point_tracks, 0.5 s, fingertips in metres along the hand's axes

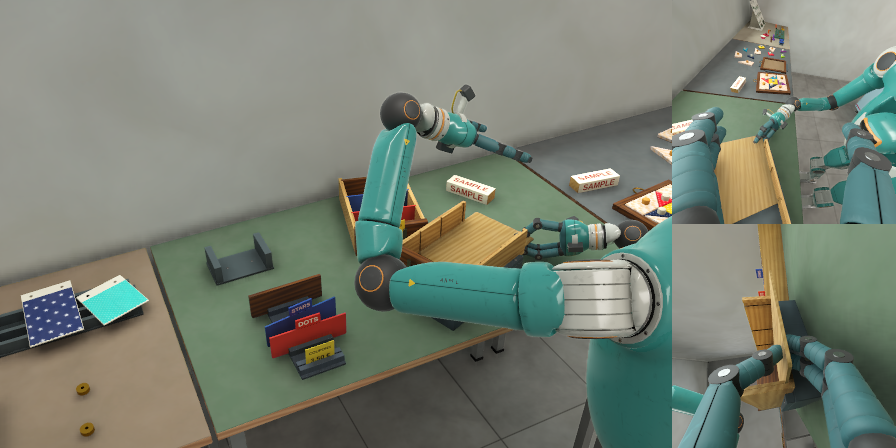R 427 35 1516, -95 4 30, 20 83 53, 0, tips 0 -8 144, 12 6 146, -12 7 146. L 314 -153 1259, 86 17 48, 38 41 -83, 126, tips 0 75 145, 12 -74 147, -12 -74 147. Base. Camera 970, -3 -82 -57
0: (574.9, 236.7, 1.480)
1: (519.5, 234.8, 1.510)
2: (519.9, 241.8, 1.521)
3 thumb: (0.000, -0.008, 0.144)
4 index: (0.012, 0.006, 0.146)
5 middle: (-0.012, 0.007, 0.146)
10: (450.3, 128.3, 1.201)
11: (522.1, 156.0, 1.198)
12: (477.2, 132.2, 1.319)
13 thumb: (0.000, 0.075, 0.145)
14 index: (0.012, -0.074, 0.147)
15 middle: (-0.012, -0.074, 0.147)
base: (0.000, 0.000, 0.000)

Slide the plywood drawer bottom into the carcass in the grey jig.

0: (575.0, 236.7, 1.480)
1: (519.5, 232.8, 1.508)
2: (520.1, 243.6, 1.524)
3 thumb: (0.000, -0.015, 0.145)
4 index: (0.012, 0.015, 0.146)
5 middle: (-0.012, 0.015, 0.146)
10: (450.3, 128.4, 1.201)
11: (522.2, 156.0, 1.198)
12: (477.2, 132.2, 1.319)
